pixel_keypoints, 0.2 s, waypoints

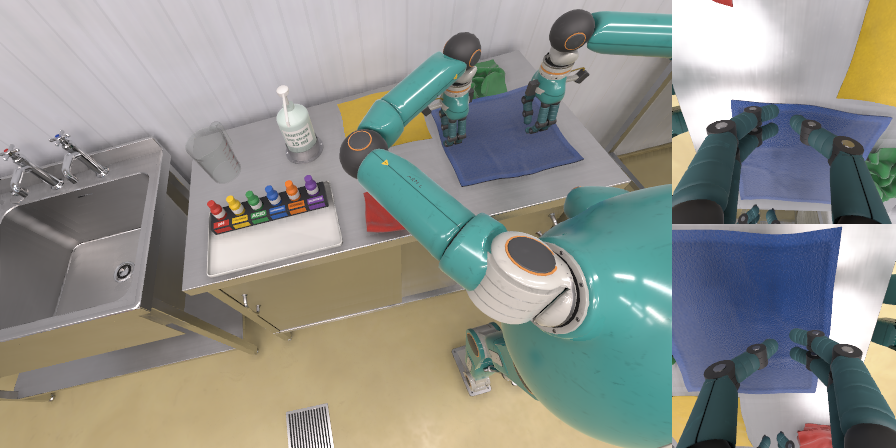R 500 -258 830, 18 50 85, 19 83 -53, 12, tips 0 -15 145, 12 14 147, -12 14 146. L 297 -232 856, 18 49 85, -19 -83 52, 12, tips 0 15 145, 12 -14 147, -12 -13 146. Base. Camera 1665, -18 -50 -85

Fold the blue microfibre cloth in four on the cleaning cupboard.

R712283508688330520702359494t500476500i500524500m500524500 L618310506607352518617380492t500524500i500476500m500476500 B500500500
